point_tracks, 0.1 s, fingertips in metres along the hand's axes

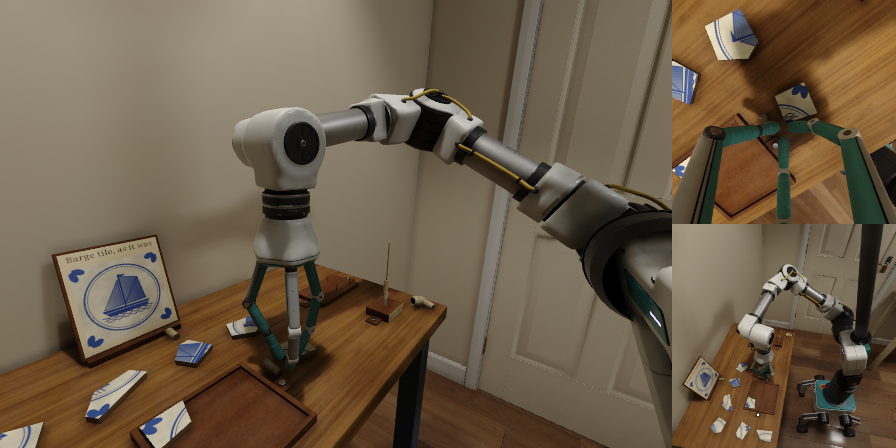R -67 185 432, -2 97 23, 97 8 -22, 13, tips 0 -13 200, 11 6 200, -11 6 199. Camera 313, 3 -97 -24
0: (286.6, 274.7, 0.404)
1: (277.0, 351.3, 0.436)
2: (298.8, 355.3, 0.429)
3 thumb: (0.000, -0.013, 0.200)
4 index: (0.011, 0.006, 0.200)
5 middle: (-0.011, 0.006, 0.199)

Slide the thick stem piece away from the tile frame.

0: (277.5, 274.1, 0.403)
1: (266.3, 350.6, 0.435)
2: (292.8, 355.4, 0.426)
3 thumb: (0.000, -0.017, 0.200)
4 index: (0.015, 0.009, 0.200)
5 middle: (-0.015, 0.009, 0.199)
